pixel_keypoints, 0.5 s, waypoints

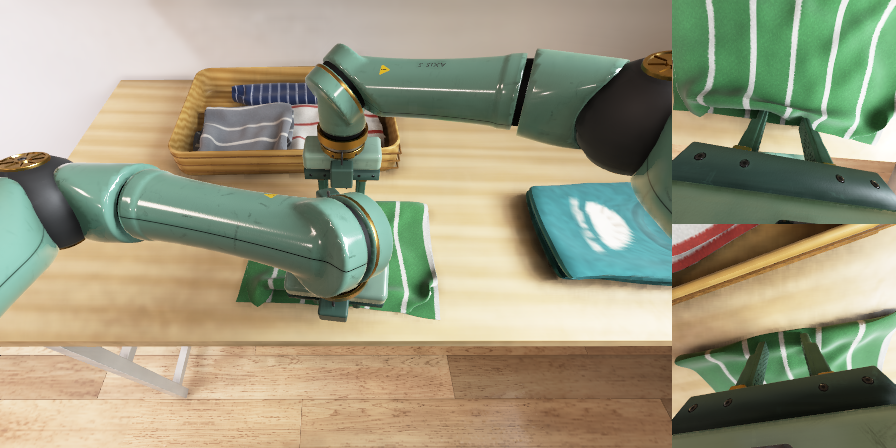R 10 -38 564, 1 63 78, 100 2 -3, 45. L 2 104 464, 1 42 91, 99 10 -5, 45. Base. Head 0 54. Camera 1236, 0 -58 -81

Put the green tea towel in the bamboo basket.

R505384507 L500574511521612509480606508 B500500500
